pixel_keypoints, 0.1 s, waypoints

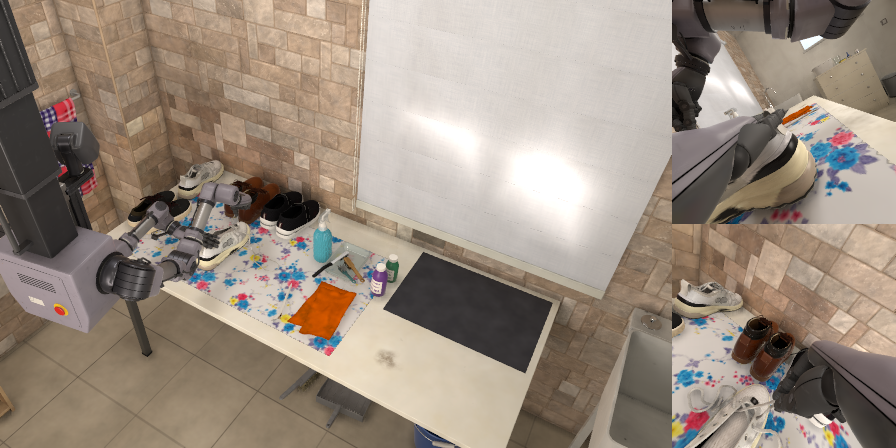R -408 -47 2250, -14 69 71, 34 -64 69, 0, tips 13 42 125, 21 50 126, 5 45 63, -12 43 56, -28 40 51. L -564 130 2242, 39 86 33, -85 19 50, 32, tips 56 -104 74, 31 -149 89, 5 -153 102, -20 -145 97, -45 -127 79. Base. Camera 2333, 2 -77 -64

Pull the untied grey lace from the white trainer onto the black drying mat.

R401451500399485500402480500t504521492i498480491m500500500r500501499l500500500 L349514501358552500365550504t491497500i492503501m500500500r510517516l501499496 B500500500
